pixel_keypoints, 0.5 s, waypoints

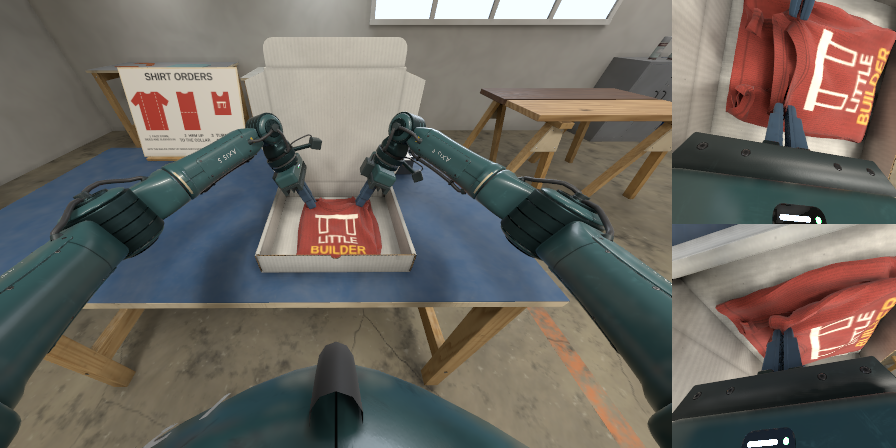R 67 -63 610, -41 67 61, 0 67 -74, 3. L -67 -58 604, 41 68 61, 1 66 -75, 5. Base. Head 0 42. Camera 424, 0 -74 -67

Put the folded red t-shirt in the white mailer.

R547406495523459491524464501 L450408495474467500475462490 B500500500
